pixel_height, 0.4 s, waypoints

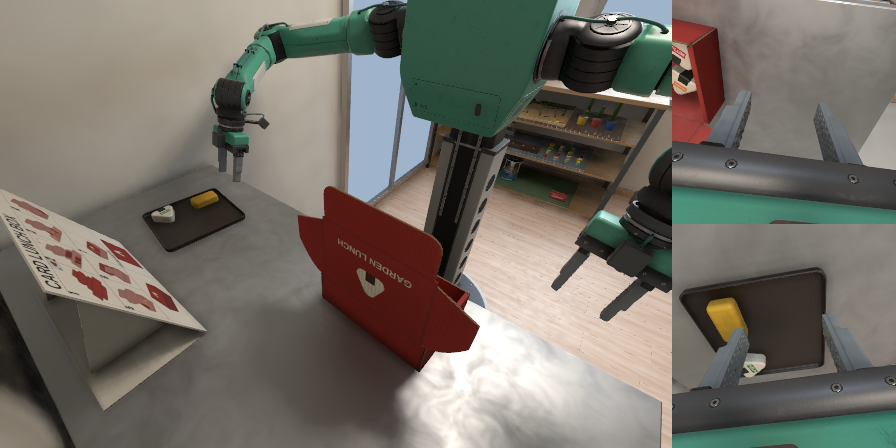R -300 443 801, -18 97 -18, 69 -1 -72, 70. L 375 384 314, -24 97 -5, 70 13 -70, 60. Base. Camera 570, 0 62 79, 100 0 0

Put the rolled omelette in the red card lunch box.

R209162127500502501500 L582295186 B500500500
